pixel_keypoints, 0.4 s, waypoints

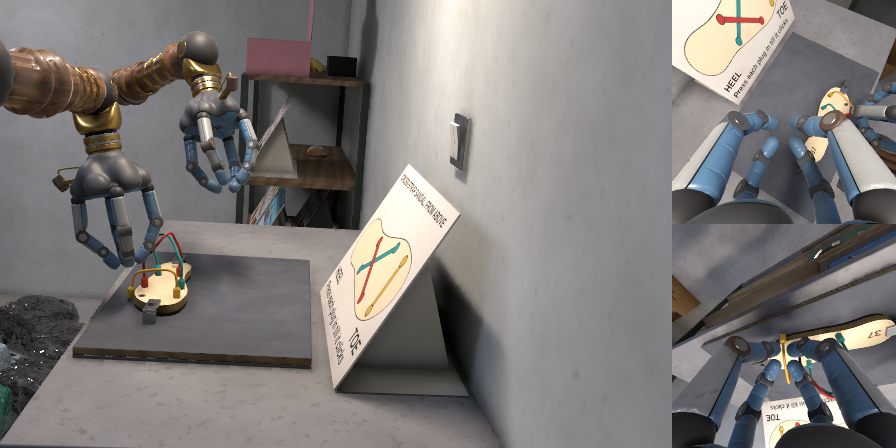R -358 56 1263, 18 98 9, 91 -20 36, 21, tips 0 -20 178, 19 0 178, 0 20 177, -19 0 178. L -203 -83 1391, 26 92 -29, -26 -23 -94, 29, tips 0 24 179, 25 0 179, 0 -24 179, -24 0 179. Camera 468, 7 -97 -23

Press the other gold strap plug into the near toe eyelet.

R279464503280571501307563502t500499501i503500501m501501502r498500501 L379349500386426498398439502t500500500i500500500m500500500r500500500
